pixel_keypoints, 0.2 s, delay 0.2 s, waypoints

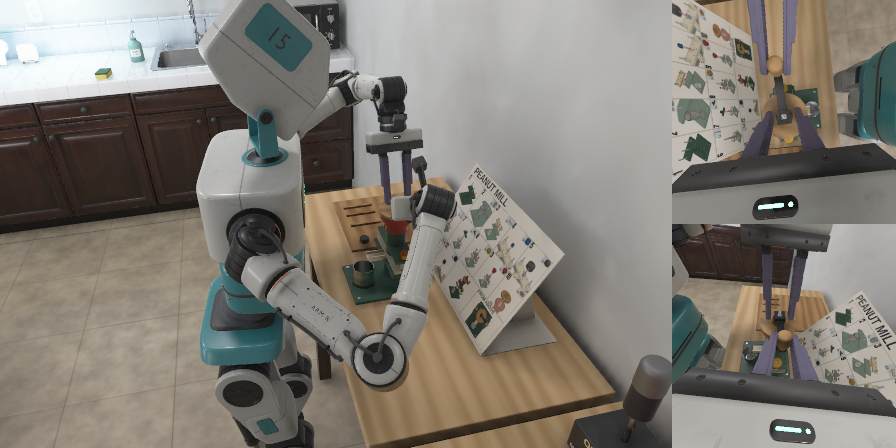R 173 -31 1210, -4 2 100, 100 -6 4, 24. L 153 -65 1288, 10 96 27, -97 15 -18, 40. Base. Camera 924, -3 -83 -56

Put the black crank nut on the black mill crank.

R583476500568480501577479500 L557375493549450493572445496 B499500500
